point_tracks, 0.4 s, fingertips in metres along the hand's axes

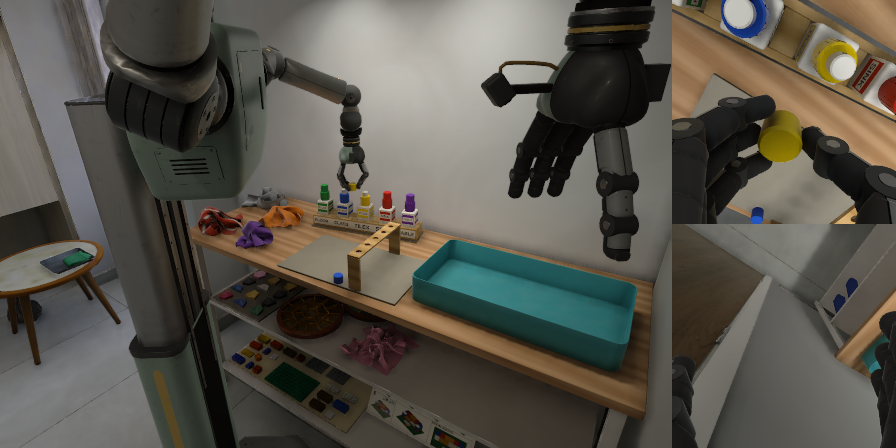R 234 -17 399, 5 91 41, 0 -41 91, 126, tips 0 -75 145, 23 74 147, 0 74 147, -23 74 147. L 62 -143 1460, 5 91 40, 100 -1 -9, 25, tips 0 20 144, 23 -15 145, 0 -23 147, -23 -15 146. Base. Camera 670, -5 -91 -41
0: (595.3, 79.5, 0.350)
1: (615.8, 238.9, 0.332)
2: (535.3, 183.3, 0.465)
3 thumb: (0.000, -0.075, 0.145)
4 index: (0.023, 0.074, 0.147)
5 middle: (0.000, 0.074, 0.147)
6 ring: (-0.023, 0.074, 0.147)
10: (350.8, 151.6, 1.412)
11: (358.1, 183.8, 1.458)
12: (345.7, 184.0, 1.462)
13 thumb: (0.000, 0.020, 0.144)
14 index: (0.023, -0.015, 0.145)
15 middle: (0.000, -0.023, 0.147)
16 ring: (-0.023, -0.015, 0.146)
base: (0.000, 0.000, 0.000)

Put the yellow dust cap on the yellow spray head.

0: (595.4, 79.5, 0.350)
1: (615.9, 238.9, 0.332)
2: (535.5, 183.2, 0.466)
10: (362.9, 149.4, 1.448)
11: (367.7, 180.8, 1.496)
12: (359.6, 181.1, 1.498)
13 thumb: (0.000, 0.015, 0.143)
14 index: (0.023, -0.016, 0.146)
15 middle: (0.000, -0.013, 0.144)
